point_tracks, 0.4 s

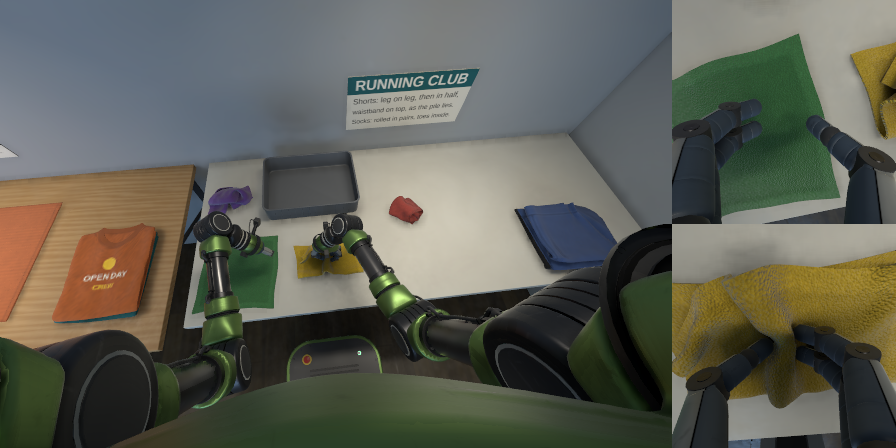R -33 124 981, 2 49 87, 99 -11 4, 19, tips 0 -19 145, 12 17 146, -12 17 146. L -270 89 913, -3 24 97, 94 34 -6, 42, tips 0 30 145, 12 -29 147, -12 -29 146. Base. Camera 1740, 0 -48 -87
0: (324.6, 242.4, 0.876)
1: (321.2, 256.4, 0.980)
2: (331.5, 255.2, 0.982)
3: (0.000, -0.019, 0.145)
4: (0.012, 0.017, 0.146)
5: (-0.012, 0.017, 0.146)
10: (247.8, 242.7, 0.796)
11: (266.2, 251.5, 0.911)
12: (249.8, 245.4, 0.915)
13: (0.000, 0.030, 0.145)
14: (0.012, -0.029, 0.147)
15: (-0.012, -0.029, 0.146)
base: (0.000, 0.000, 0.000)

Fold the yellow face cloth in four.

0: (324.8, 242.8, 0.878)
1: (323.9, 256.4, 0.983)
2: (329.1, 255.8, 0.983)
3: (0.000, 0.014, 0.129)
4: (0.012, -0.009, 0.135)
5: (-0.012, -0.009, 0.135)
10: (247.8, 242.5, 0.796)
11: (266.2, 251.3, 0.911)
12: (249.8, 245.3, 0.915)
13: (0.000, 0.031, 0.146)
14: (0.012, -0.028, 0.146)
15: (-0.012, -0.028, 0.146)
